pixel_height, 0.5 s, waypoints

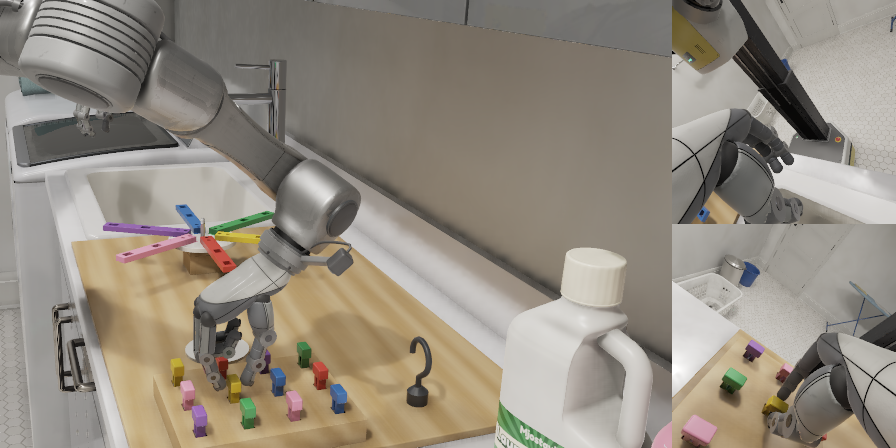R -102 470 884, 0 100 1, -94 0 -35, 7, tips 16 33 134, 17 66 136, 7 47 80, -11 43 72. L -502 354 1770, 0 100 0, 37 0 93, 38, tips 14 -23 134, 26 -77 136, 7 -77 136, -11 -43 71. Base. Camera 541, 1 30 95, 100 -4 0

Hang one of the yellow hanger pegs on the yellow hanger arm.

R232375072499501500493t501504500i501493499m500500500r500500500 L096127186501499500499t500500500i500500500m500501500r500500500 B500500500
